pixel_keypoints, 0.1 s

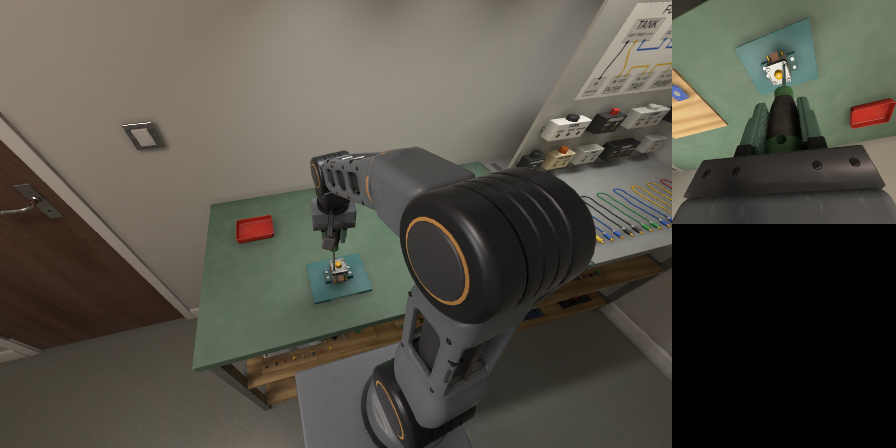R -6 27 630, 0 68 73, -99 8 -7, 31. Base. Head -15 47. Camera 715, 0 -68 -73

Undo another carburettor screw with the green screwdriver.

R496461505505515503488517504 B500500500
